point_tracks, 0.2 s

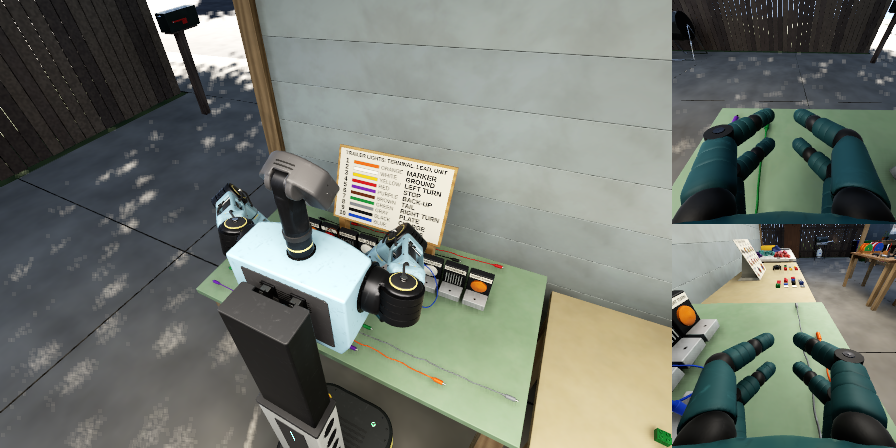R 211 295 1181, 85 48 -19, -49 61 -62, 19, tips 19 -18 131, 19 17 131, -19 18 131, -19 -18 131. L -341 111 1461, -80 -2 61, 49 -61 62, 19, tips 19 18 131, 19 -18 131, -19 -18 131, -19 18 131. Base. Camera 1154, -9 -75 -66
0: (366.8, 292.5, 1.205)
1: (400.2, 306.8, 1.193)
2: (395.8, 315.6, 1.169)
3: (0.019, -0.018, 0.131)
4: (0.019, 0.017, 0.131)
5: (-0.019, 0.018, 0.131)
6: (-0.019, -0.018, 0.131)
10: (272.6, 252.0, 1.388)
11: (255.6, 246.8, 1.473)
12: (249.6, 253.1, 1.449)
13: (0.019, 0.018, 0.131)
14: (0.019, -0.018, 0.131)
15: (-0.019, -0.018, 0.131)
16: (-0.019, 0.018, 0.131)
base: (0.000, 0.000, 0.000)

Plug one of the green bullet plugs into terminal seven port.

0: (367.5, 292.7, 1.204)
1: (400.9, 307.0, 1.193)
2: (396.5, 315.9, 1.169)
3: (0.019, -0.017, 0.131)
5: (-0.019, 0.017, 0.131)
10: (273.1, 251.9, 1.387)
11: (256.0, 246.8, 1.471)
12: (250.1, 252.9, 1.447)
13: (0.019, 0.017, 0.131)
15: (-0.019, -0.017, 0.131)
base: (-0.002, 0.008, 0.000)
